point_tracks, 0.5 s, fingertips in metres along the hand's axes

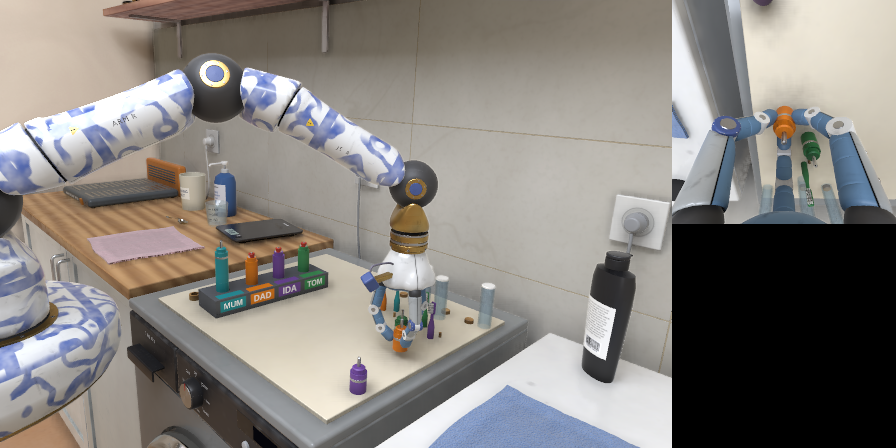R 109 183 840, -4 97 26, -25 -26 93, 18, tips 0 -17 146, 15 10 146, -14 8 146. Base. Camera 441, 3 -96 -26
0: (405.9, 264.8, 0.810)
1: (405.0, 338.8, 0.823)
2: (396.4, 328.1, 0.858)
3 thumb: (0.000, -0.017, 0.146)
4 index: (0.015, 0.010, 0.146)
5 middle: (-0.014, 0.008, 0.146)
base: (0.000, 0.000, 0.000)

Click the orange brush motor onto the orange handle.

0: (363.5, 229.7, 0.848)
1: (361.9, 299.2, 0.868)
2: (357.9, 293.9, 0.889)
3 thumb: (0.000, 0.008, 0.131)
4 index: (-0.015, -0.009, 0.123)
5 middle: (0.014, -0.008, 0.125)
